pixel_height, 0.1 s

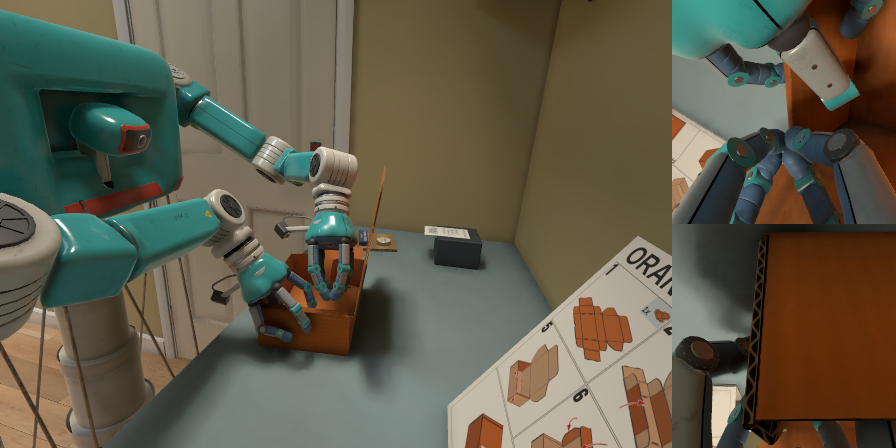R -54 326 484, 60 80 -9, 67 -43 61, 36, tips 0 -25 123, 25 0 123, 0 25 123, -25 0 123. L -2 268 482, 0 82 -57, -55 48 68, 7, tips 0 10 124, 6 0 124, 0 -10 125, -8 0 122. Base. Camera 373, 1 30 95, 100 -2 0

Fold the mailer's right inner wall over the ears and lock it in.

R297321048500500500490t500505500i500500500m500495500r505500500 L329292105500500500497t500497499i498500499m500499500r497500501 B500500500
